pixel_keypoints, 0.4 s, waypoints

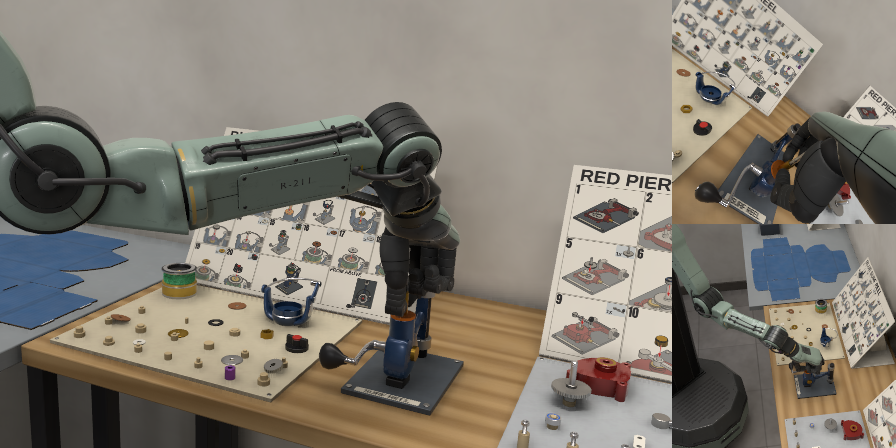R 89 112 938, -5 97 25, 42 -21 88, 5, tips 22 40 129, 24 74 131, 8 53 90, -13 48 80. Base. Camera 440, 5 -97 -25

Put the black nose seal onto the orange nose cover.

R572378481563523484568517480t500499500i500500500m499500500r500500500 B500500500
